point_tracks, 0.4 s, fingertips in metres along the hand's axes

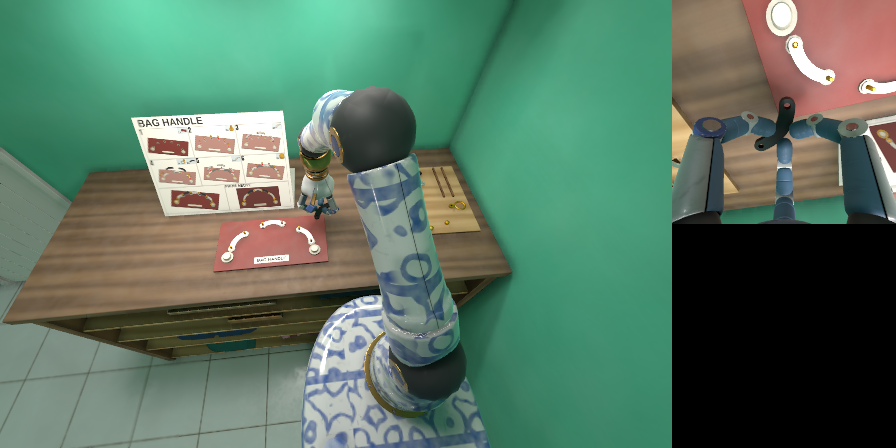R -49 -46 811, 0 57 82, -78 -51 36, 16, tips 0 -19 132, 13 8 131, -12 8 132. Base. Head -6 56. Camera 711, 0 -57 -82
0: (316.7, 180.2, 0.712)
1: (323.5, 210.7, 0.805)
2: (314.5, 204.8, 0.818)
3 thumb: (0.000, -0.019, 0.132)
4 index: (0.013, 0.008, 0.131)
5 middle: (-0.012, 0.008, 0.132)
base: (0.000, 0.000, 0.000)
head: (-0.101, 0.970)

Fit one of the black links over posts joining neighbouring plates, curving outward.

0: (277.7, 184.0, 0.705)
1: (286.6, 213.6, 0.799)
2: (282.6, 209.2, 0.809)
3 thumb: (0.000, -0.014, 0.130)
4 index: (0.013, 0.004, 0.130)
5 middle: (-0.012, 0.004, 0.130)
